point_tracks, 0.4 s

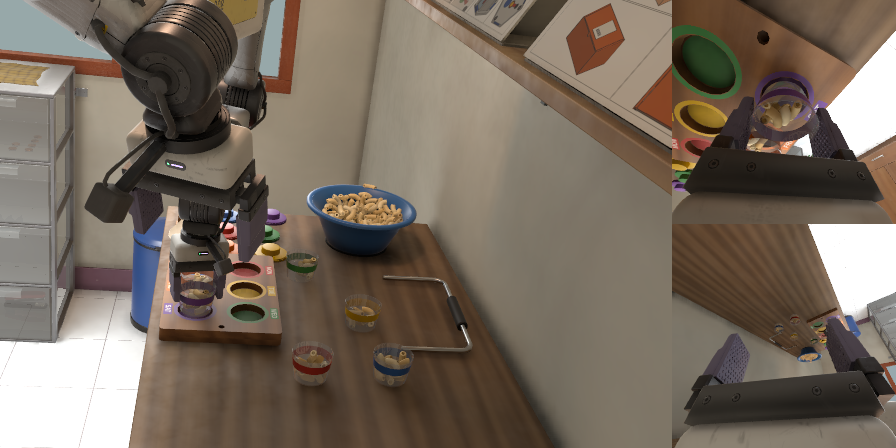R -126 1 736, -3 76 65, -94 -24 24, 94. L -252 119 1455, -13 91 38, -92 3 -39, 67. Base. Camera 775, 13 -91 -39
0: (186.3, 112.9, 0.658)
1: (255.1, 239.4, 0.722)
2: (142.9, 209.9, 0.749)
10: (200.1, 228.5, 1.409)
11: (171.8, 290.5, 1.438)
12: (219.1, 287.3, 1.472)
base: (0.000, 0.000, 0.000)

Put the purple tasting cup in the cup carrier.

0: (186.3, 112.5, 0.658)
1: (255.2, 239.1, 0.722)
2: (142.9, 209.6, 0.749)
10: (199.4, 235.9, 1.414)
11: (167.9, 297.7, 1.440)
12: (221.6, 293.9, 1.479)
